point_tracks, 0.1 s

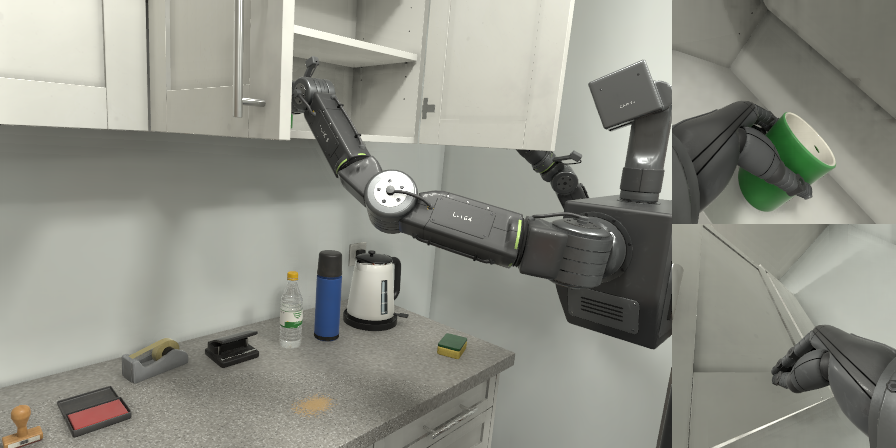R 458 -238 1217, -85 -15 -50, -14 -86 50, 0, tips 12 34 105, 18 42 105, 3 41 105, -10 42 103, -24 44 92. L -145 -295 1128, -2 -8 100, 100 5 2, 71, tips 12 6 105, 17 -79 107, 3 -78 106, -11 -78 103, -23 -76 92. Camera 599, 5 -98 -18
0: (539.8, 142.6, 1.277)
1: (511.9, 134.5, 1.212)
2: (509.4, 128.6, 1.222)
3: (0.012, 0.034, 0.105)
4: (0.018, 0.042, 0.105)
5: (0.003, 0.041, 0.105)
6: (-0.010, 0.042, 0.103)
7: (-0.024, 0.044, 0.092)
10: (268.8, 90.7, 1.008)
11: (293.9, 101.8, 1.129)
12: (256.0, 99.8, 1.127)
13: (0.012, 0.006, 0.105)
14: (0.017, -0.079, 0.107)
15: (0.003, -0.078, 0.106)
16: (-0.011, -0.078, 0.103)
17: (-0.023, -0.076, 0.092)

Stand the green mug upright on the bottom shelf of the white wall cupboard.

0: (540.0, 142.5, 1.276)
1: (512.1, 134.5, 1.211)
2: (509.6, 128.5, 1.222)
3: (0.013, 0.038, 0.104)
4: (0.017, 0.040, 0.105)
7: (-0.024, 0.045, 0.092)
10: (268.6, 92.7, 1.008)
11: (291.1, 103.5, 1.128)
12: (258.6, 101.7, 1.127)
13: (0.012, 0.000, 0.105)
14: (0.017, -0.076, 0.107)
15: (0.003, -0.076, 0.106)
17: (-0.023, -0.077, 0.091)
